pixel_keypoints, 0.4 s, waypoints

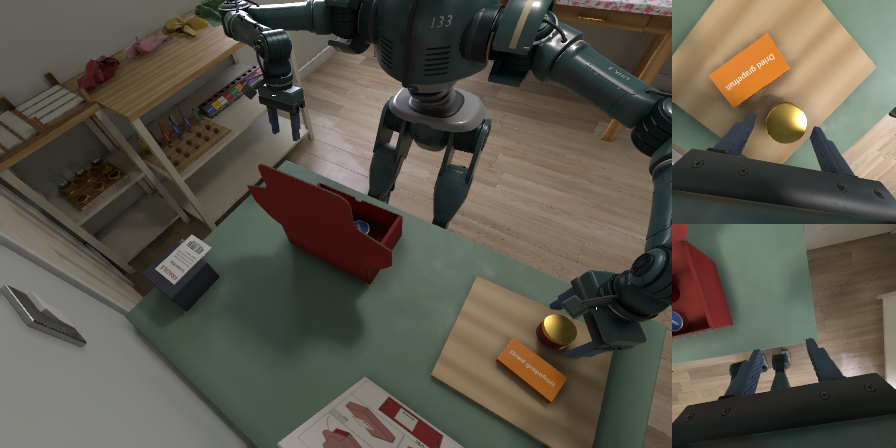R -133 -244 886, 2 72 69, -83 -38 41, 60. L 414 188 600, -8 57 82, 7 -81 58, 77. Base. Camera 704, -14 -59 -80

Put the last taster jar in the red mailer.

R443294500 L771622525714621520731699521 B500500500
